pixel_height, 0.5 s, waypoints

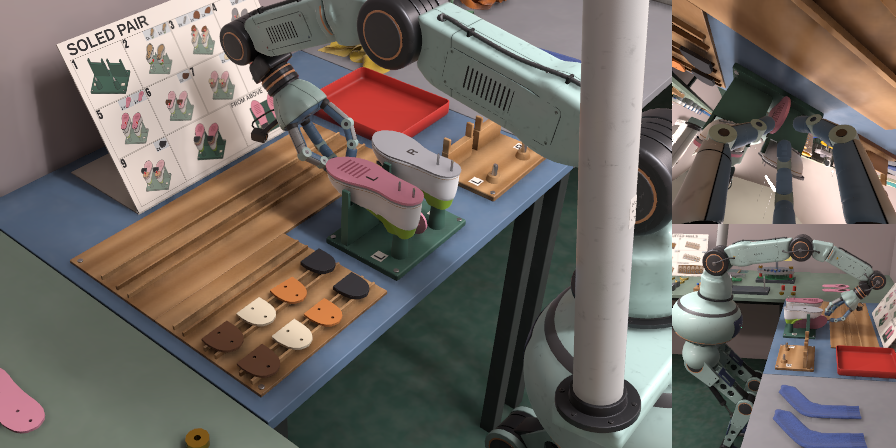R 9 771 1183, 59 66 -45, 62 -1 79, 26, tips 0 -21 147, 18 10 147, -18 11 146. Base. Camera 849, 0 61 79, 100 -1 0

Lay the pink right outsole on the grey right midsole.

R349176056499501501501i500500500m500500500 B500500500
